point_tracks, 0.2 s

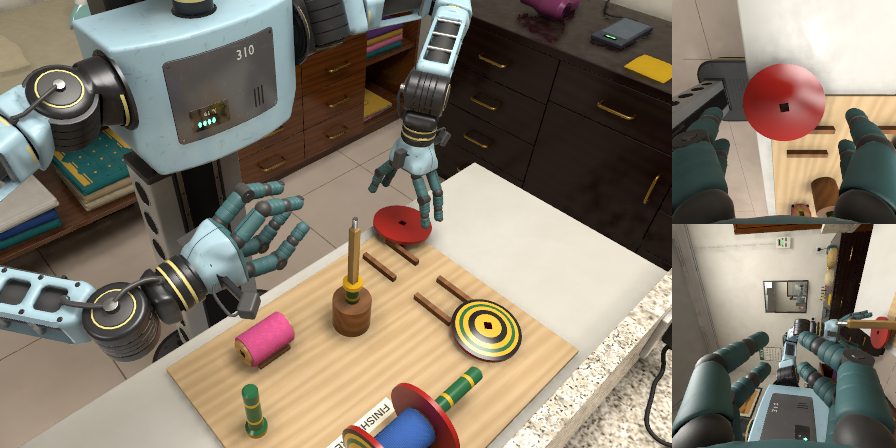R -60 -16 673, 74 -54 39, 10 66 74, 28, tips 19 -22 131, 19 22 131, -19 22 131, -19 -22 131. L 131 -44 1058, -9 79 61, 66 51 -56, 112, tips 19 68 130, 19 -68 130, -19 -68 130, -19 69 130. Base. Camera 769, 1 -73 -68
0: (202.1, 266.9, 0.626)
1: (282.0, 196.0, 0.655)
2: (288.5, 223.2, 0.690)
3: (0.019, -0.022, 0.131)
4: (0.019, 0.022, 0.131)
5: (-0.019, 0.022, 0.131)
6: (-0.019, -0.022, 0.131)
10: (415.0, 144.9, 0.984)
11: (430.1, 217.3, 1.021)
12: (379.5, 183.7, 1.094)
13: (0.019, 0.068, 0.130)
14: (0.019, -0.068, 0.130)
15: (-0.019, -0.068, 0.130)
16: (-0.019, 0.069, 0.130)
base: (0.000, 0.000, 0.000)

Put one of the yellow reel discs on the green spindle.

0: (202.2, 267.0, 0.625)
1: (282.2, 196.1, 0.654)
2: (288.7, 223.7, 0.690)
10: (414.0, 160.7, 1.006)
11: (428.8, 230.9, 1.044)
12: (379.3, 196.8, 1.116)
13: (0.019, 0.068, 0.131)
